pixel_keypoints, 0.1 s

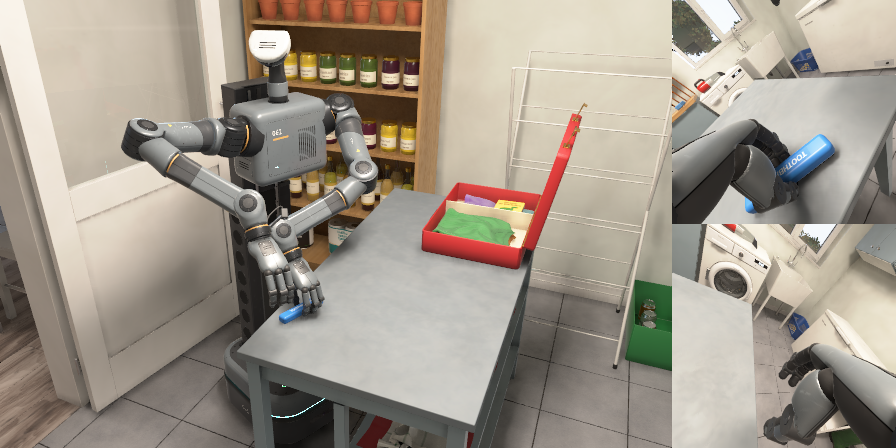R -140 165 1400, 1 90 44, 49 38 -78, 57, tips 17 10 124, 27 83 125, 6 83 125, -16 83 121. L -97 236 1633, 0 90 44, -68 -33 66, 26, tips 17 -26 123, 25 -68 125, 6 -68 124, -14 -67 121. Base. Camera 1748, -2 -90 -44

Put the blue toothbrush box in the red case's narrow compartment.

R439535500435587502450611498t500500500i500500500m500500500r500500500 L464568500462619497468625503t501488497i499508498m500501499r500502500 B500500500
